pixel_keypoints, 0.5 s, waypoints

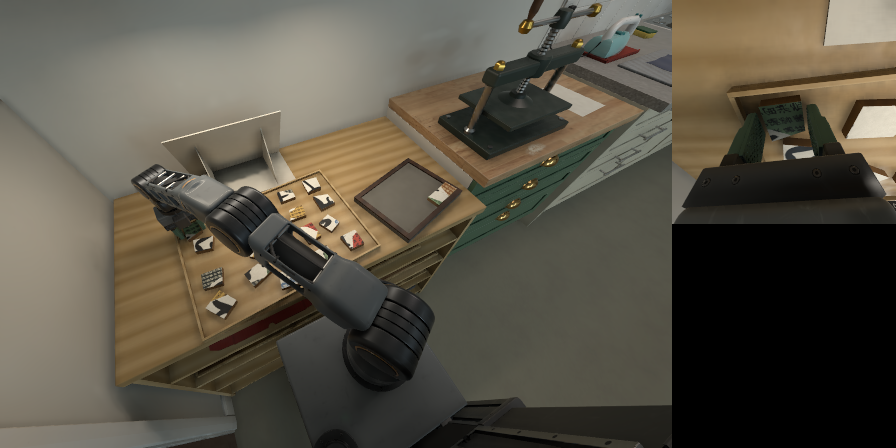R -440 12 777, 0 59 81, 83 -46 33, 53. Base. Head -27 54. Camera 666, 0 -59 -81

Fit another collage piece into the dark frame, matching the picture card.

R335467505344513507366498503
